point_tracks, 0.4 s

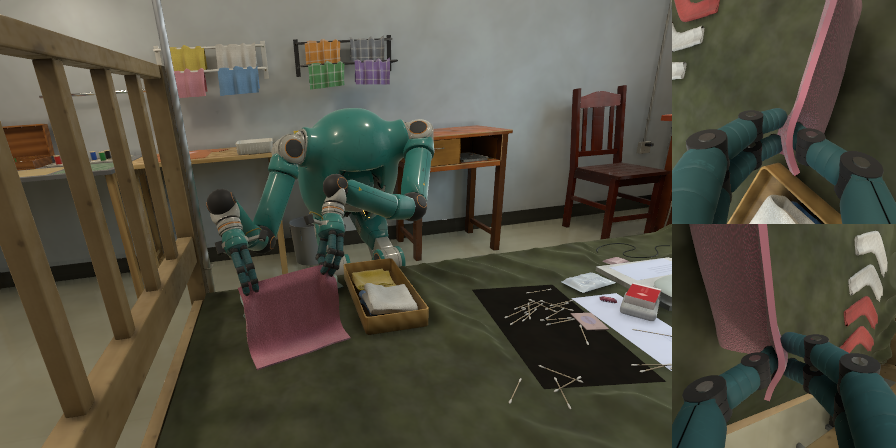R -204 151 896, 38 87 -30, 22 -40 -89, 0, tips 0 -9 147, 12 5 147, -12 5 148. L -25 116 968, -10 93 -34, -55 23 80, 0, tips 0 7 147, 12 -6 147, -12 -7 147. Base. Camera 597, -6 -94 -32
0: (233.9, 241.6, 0.932)
1: (249.0, 287.7, 0.905)
2: (249.2, 285.5, 0.887)
3: (0.000, -0.009, 0.147)
4: (0.012, 0.005, 0.147)
5: (-0.012, 0.005, 0.148)
10: (330.3, 224.5, 1.009)
11: (323.3, 268.9, 0.976)
12: (327.4, 267.8, 0.960)
13: (0.000, 0.007, 0.147)
14: (0.012, -0.006, 0.147)
15: (-0.012, -0.007, 0.147)
base: (0.000, 0.000, 0.000)

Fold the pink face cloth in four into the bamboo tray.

0: (233.9, 249.2, 0.969)
1: (247.6, 294.1, 0.943)
2: (247.9, 292.3, 0.925)
3: (0.000, 0.004, 0.141)
4: (0.012, -0.003, 0.143)
5: (-0.012, -0.004, 0.144)
10: (326.7, 232.3, 1.046)
11: (320.1, 275.4, 1.014)
12: (324.0, 274.4, 0.998)
13: (0.000, -0.005, 0.141)
14: (0.012, 0.003, 0.143)
15: (-0.012, 0.002, 0.143)
